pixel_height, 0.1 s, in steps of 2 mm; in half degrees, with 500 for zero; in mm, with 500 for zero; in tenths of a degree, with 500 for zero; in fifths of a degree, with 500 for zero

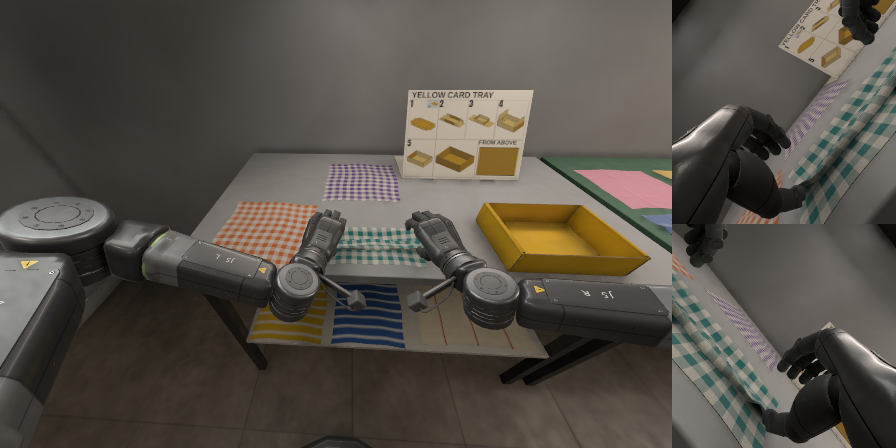R 191 390 387, 3 72 69, -31 -65 69, 45, tips 15 17 124, 21 77 125, 4 77 126, -13 77 122, -27 79 109. L -10 391 394, 3 72 69, -38 65 -66, 44, tips 15 -17 124, 21 -76 125, 4 -76 126, -12 -77 122, -28 -79 109. Base. Head 3 32. Camera 1273, -1 66 75, 100 1 0

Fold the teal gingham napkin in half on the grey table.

R416234446489501501485t501515498i500492499m500496499r500497500l500498500 L332233446490500500494t500498500i500503500m500502500r500502500l500502500 B500500500
